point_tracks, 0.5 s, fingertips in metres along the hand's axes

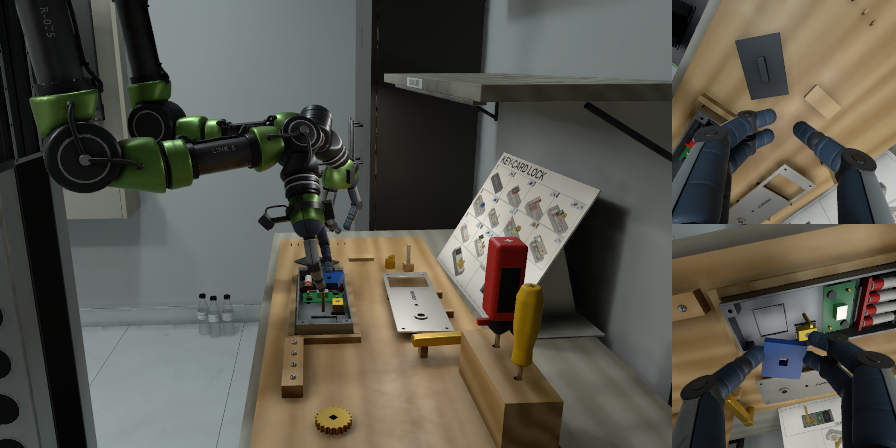R -26 90 1002, 20 92 35, 3 -36 93, 40, tips 0 -28 146, 12 32 147, -12 26 148. L 11 2 1294, 0 96 26, 79 -16 59, 17, tips 0 18 145, 12 -16 146, -12 -17 146. Base. Camera 465, 0 -96 -27
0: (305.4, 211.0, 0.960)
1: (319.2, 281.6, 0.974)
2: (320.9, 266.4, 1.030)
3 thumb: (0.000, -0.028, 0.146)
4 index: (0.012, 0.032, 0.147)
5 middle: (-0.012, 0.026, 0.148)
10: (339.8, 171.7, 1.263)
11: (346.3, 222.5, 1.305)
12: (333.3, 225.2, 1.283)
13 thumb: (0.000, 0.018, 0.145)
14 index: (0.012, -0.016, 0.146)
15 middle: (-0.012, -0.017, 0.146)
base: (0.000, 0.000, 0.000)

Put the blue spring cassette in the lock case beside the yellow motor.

0: (315.3, 243.7, 0.974)
1: (319.1, 313.3, 0.987)
2: (312.9, 302.8, 1.029)
3 thumb: (0.000, -0.013, 0.142)
4 index: (0.012, 0.033, 0.147)
5 middle: (-0.012, 0.004, 0.141)
10: (339.7, 171.7, 1.263)
11: (346.2, 222.5, 1.305)
12: (333.2, 225.2, 1.283)
14 index: (0.012, -0.017, 0.146)
base: (0.000, 0.000, 0.001)
